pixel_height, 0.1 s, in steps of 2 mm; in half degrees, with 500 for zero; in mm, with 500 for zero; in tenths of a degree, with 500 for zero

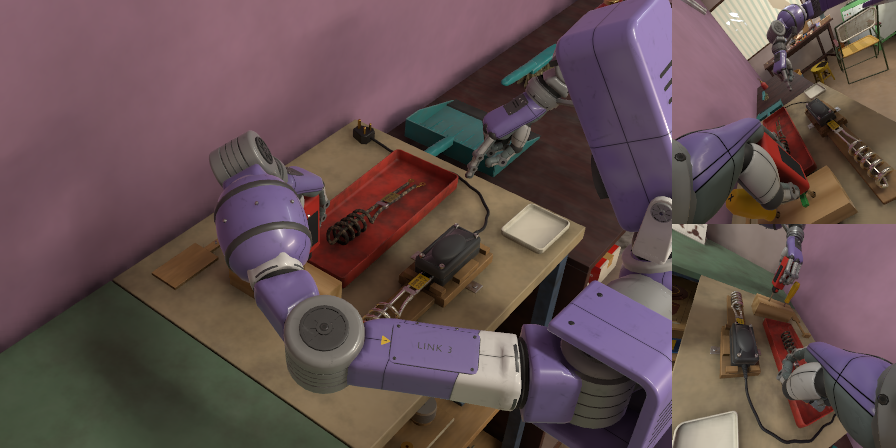R 319 943 1297, 0 100 0, -98 0 -18, 0, tips 33 78 94, 29 110 122, 6 40 64, -10 37 59. L -30 897 1057, 3 100 5, -59 6 -80, 35, tips 16 -22 124, 21 -72 125, 4 -73 125, -13 -67 121. Base. Camera 1926, 1 64 77, 100 -2 0

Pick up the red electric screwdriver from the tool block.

R500165492t500500500i500500500m500499500r500500500 L303210533501500500485t507444467i499535486m501519493r501507498
